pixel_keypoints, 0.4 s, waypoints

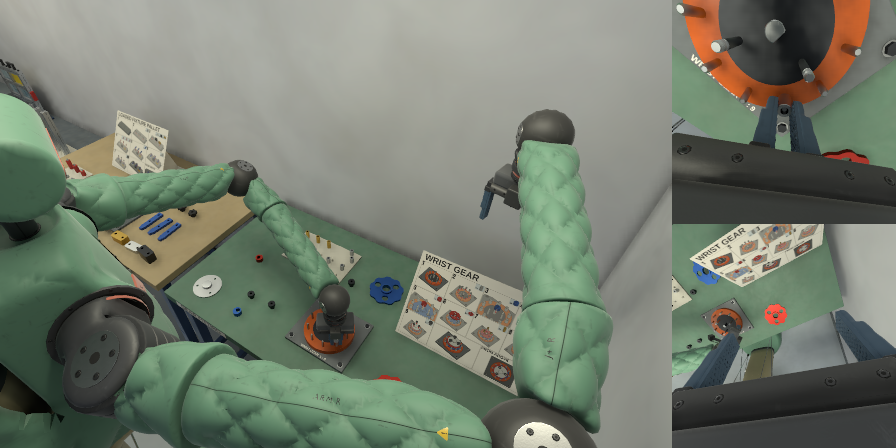R 361 5 802, 3 74 67, 69 47 -55, 110. L 1 368 1229, 2 74 67, 100 -2 -1, 15. Base. Camera 1159, -3 -74 -67

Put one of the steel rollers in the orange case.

R690431499645481500703525499 L498641502507673502492673502 B500500500
